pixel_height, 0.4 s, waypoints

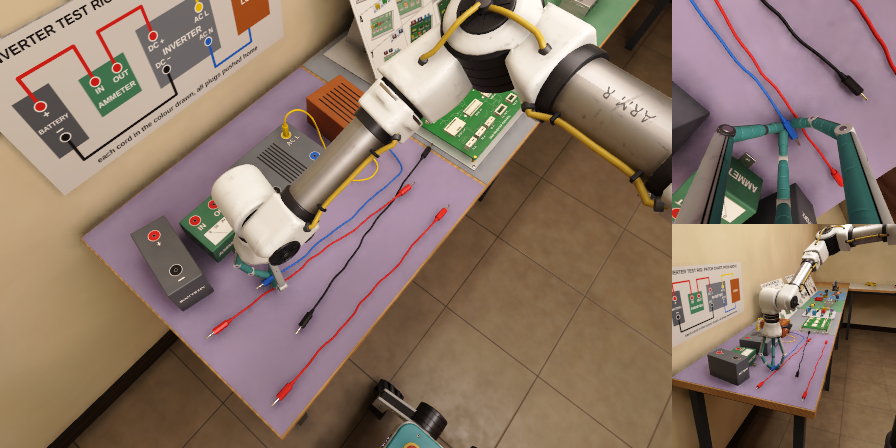R -109 808 309, 0 100 0, -42 0 -91, 8, tips 0 -8 198, 16 9 199, -5 1 198. Base. Camera 819, 3 88 47, 100 -3 0

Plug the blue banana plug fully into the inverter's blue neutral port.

R268272016500499500493t500508497i483491494m511496495 B500500500
